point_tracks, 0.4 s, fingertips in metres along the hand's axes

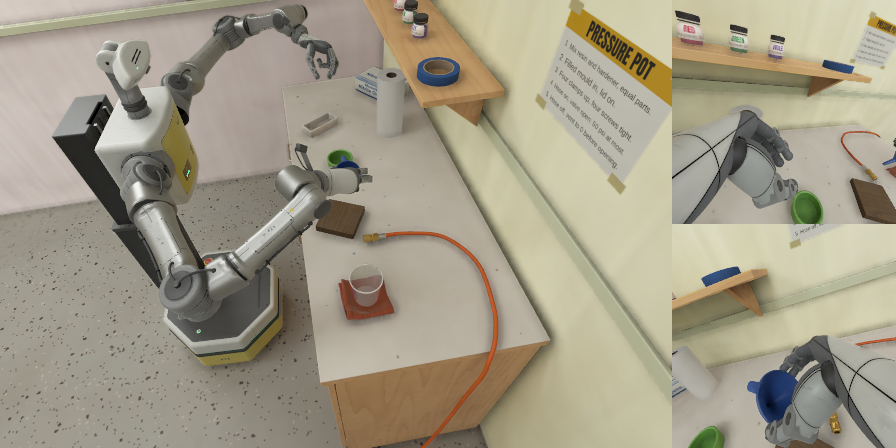R 31 -142 1105, 9 -20 98, 100 5 -8, 72, tips 12 8 134, 26 96 136, 7 97 135, -11 47 60. L -44 -517 1353, 12 99 7, -99 12 -1, 26, tips 15 -30 134, 26 -71 135, 7 -72 135, -11 -43 71. Camera 984, -7 -65 -76
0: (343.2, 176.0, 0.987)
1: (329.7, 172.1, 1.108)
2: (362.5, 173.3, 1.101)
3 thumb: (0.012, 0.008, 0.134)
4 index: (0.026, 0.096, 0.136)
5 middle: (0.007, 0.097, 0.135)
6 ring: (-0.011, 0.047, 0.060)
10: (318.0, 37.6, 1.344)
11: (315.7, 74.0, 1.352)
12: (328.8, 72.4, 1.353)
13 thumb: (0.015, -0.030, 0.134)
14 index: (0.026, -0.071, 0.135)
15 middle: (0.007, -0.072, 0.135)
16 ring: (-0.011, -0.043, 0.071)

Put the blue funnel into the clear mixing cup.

0: (348.8, 185.7, 0.932)
1: (337.4, 194.2, 1.055)
2: (366.2, 195.9, 1.046)
3 thumb: (0.011, 0.017, 0.134)
4 index: (0.025, 0.093, 0.135)
5 middle: (0.007, 0.092, 0.135)
10: (318.2, 37.8, 1.344)
11: (315.8, 74.2, 1.353)
12: (329.0, 72.6, 1.353)
13 thumb: (0.015, -0.029, 0.134)
15 middle: (0.006, -0.072, 0.135)
